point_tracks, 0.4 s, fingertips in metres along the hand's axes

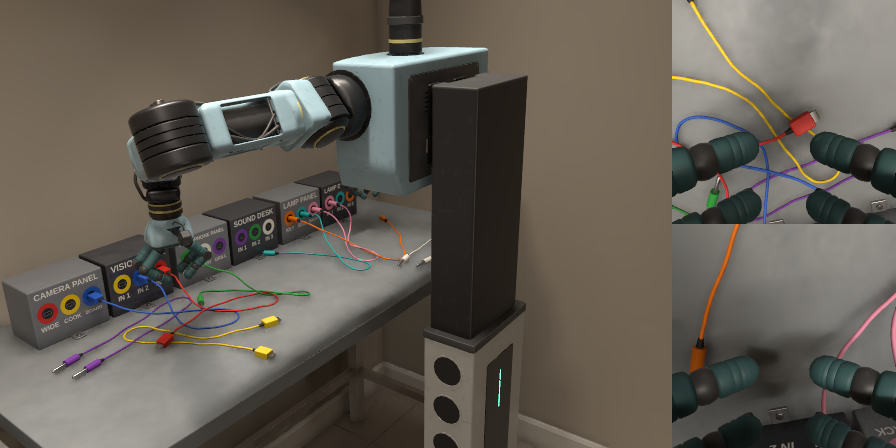R 82 -70 1835, 4 95 32, -78 23 -58, 24, tips 19 -20 109, 19 21 109, -19 20 109, -19 -20 109. L -304 110 1231, 4 94 33, -82 22 -53, 25, tips 19 21 109, 19 -20 109, -19 -20 109, -19 20 109. Base. Camera 641, -4 -94 -33
0: (363.4, 156.6, 1.796)
1: (370.2, 196.7, 1.848)
2: (358.3, 199.9, 1.822)
3 thumb: (0.019, -0.020, 0.109)
4 index: (0.019, 0.021, 0.109)
5 middle: (-0.019, 0.020, 0.109)
6 ring: (-0.019, -0.020, 0.109)
10: (166.3, 221.4, 1.191)
11: (162.9, 284.5, 1.219)
12: (185.3, 278.2, 1.243)
13 thumb: (0.019, 0.021, 0.109)
14 index: (0.019, -0.020, 0.109)
15 middle: (-0.019, -0.020, 0.109)
16 ring: (-0.019, 0.020, 0.109)
base: (0.000, 0.000, 0.000)

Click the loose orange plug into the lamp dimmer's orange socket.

0: (387.0, 151.8, 1.847)
1: (393.6, 191.1, 1.898)
2: (381.1, 193.8, 1.876)
4 index: (0.019, 0.020, 0.109)
5 middle: (-0.019, 0.021, 0.109)
10: (166.4, 221.3, 1.191)
11: (163.0, 284.4, 1.219)
12: (185.5, 278.1, 1.243)
14 index: (0.019, -0.021, 0.109)
15 middle: (-0.019, -0.021, 0.109)
16 ring: (-0.019, 0.021, 0.109)
